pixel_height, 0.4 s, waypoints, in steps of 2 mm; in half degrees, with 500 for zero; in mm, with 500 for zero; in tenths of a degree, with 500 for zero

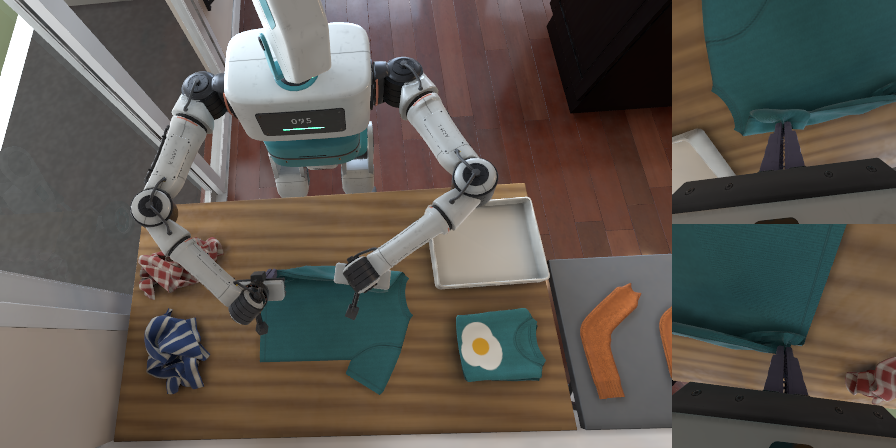R -265 1059 184, -1 89 45, -100 1 -3, 3. L 6 1009 161, 2 99 13, -99 0 14, 4. Base. Camera 1899, -7 95 30, 100 7 0

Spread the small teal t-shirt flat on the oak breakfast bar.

R271268424496500499499 L366260463494489501502 B500500500
